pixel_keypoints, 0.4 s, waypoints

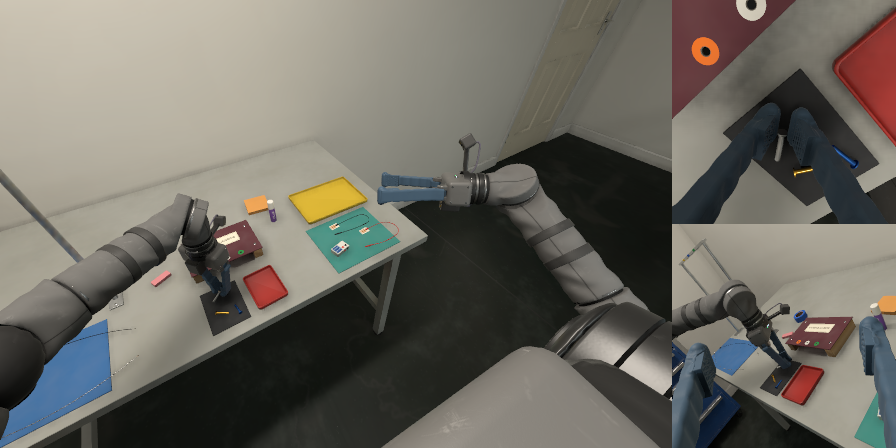R 104 -79 620, -98 -5 20, 20 -36 91, 124. L -300 166 762, 0 72 69, 95 21 -22, 9. Camera 671, 0 -72 -69

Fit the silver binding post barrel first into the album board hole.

L347535426384564462377560464
